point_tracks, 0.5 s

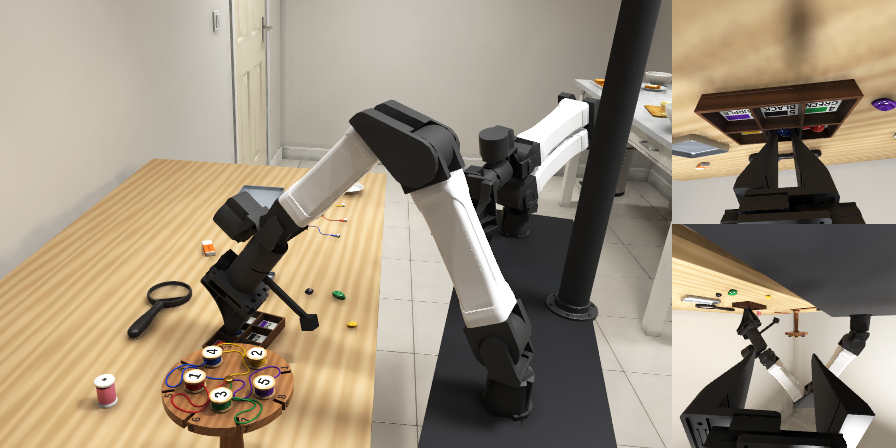R 224 20 1153, -66 51 -55, 71 21 -67, 75. L -174 181 1030, -56 65 51, -36 36 -86, 18. Camera 609, 3 -91 -41
0: (483.1, 203.0, 1.219)
1: (430.4, 228.1, 1.185)
2: (471.6, 239.1, 1.121)
10: (269.3, 285.6, 0.969)
11: (229.2, 332.8, 1.014)
12: (240.3, 321.5, 1.046)

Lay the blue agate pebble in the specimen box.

10: (269.3, 287.0, 0.969)
11: (228.1, 335.2, 1.012)
12: (241.2, 321.8, 1.050)
